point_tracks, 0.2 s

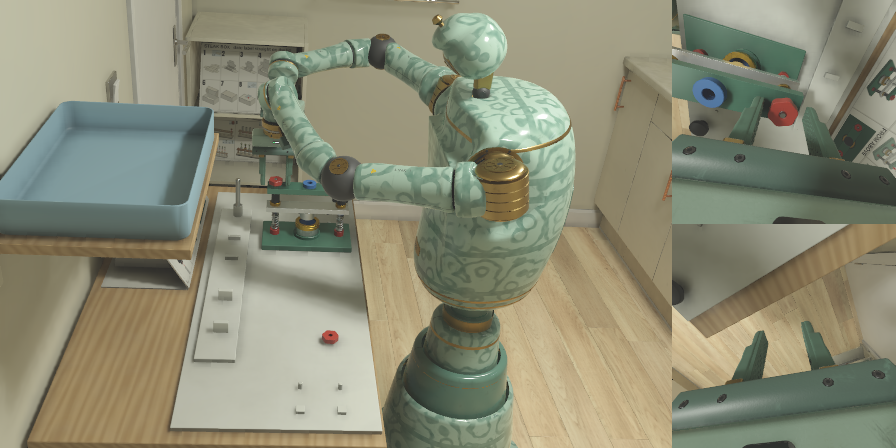R -150 -226 2030, -6 86 50, -98 -16 15, 42. L -144 -107 1756, -7 87 50, -99 -2 -11, 48. Base. Camera 964, 7 -87 -50
0: (281.8, 99.7, 1.969)
1: (291.6, 142.5, 2.025)
2: (269.9, 139.3, 2.034)
10: (275.8, 131.6, 1.696)
11: (260.1, 178.0, 1.752)
12: (288.7, 178.6, 1.759)
base: (0.000, 0.000, 0.000)

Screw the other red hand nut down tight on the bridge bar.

0: (281.9, 99.6, 1.969)
1: (291.6, 142.4, 2.025)
2: (270.0, 139.3, 2.034)
10: (276.3, 131.3, 1.696)
11: (260.6, 177.6, 1.752)
12: (289.2, 178.3, 1.759)
